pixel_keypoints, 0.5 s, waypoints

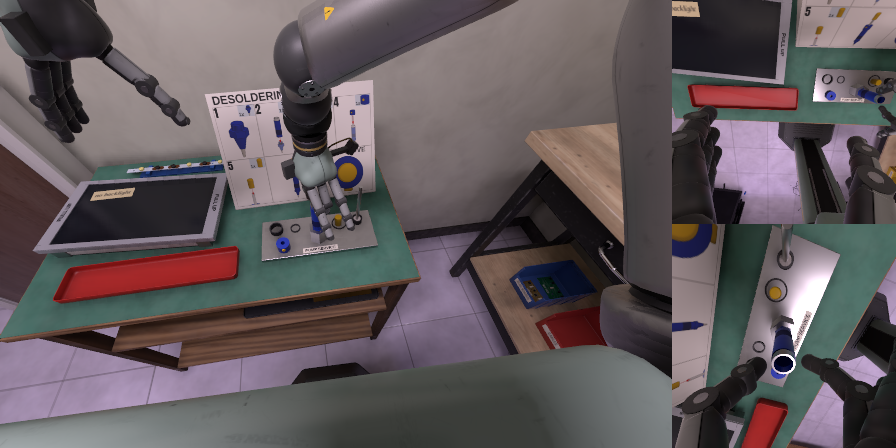R -45 -49 562, 0 59 81, 53 68 -50, 35, tips 0 -27 144, 23 102 129, 0 26 146, -23 99 132. L -305 -152 367, 0 59 81, 99 -9 7, 126, tips 0 76 145, 23 -74 147, 0 -74 147, -23 -74 147. Camera 580, 0 -59 -81

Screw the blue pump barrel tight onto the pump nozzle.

R475399495468465470489463522t500500500i500500500m500500500r500504496 L214187499341337500236347499
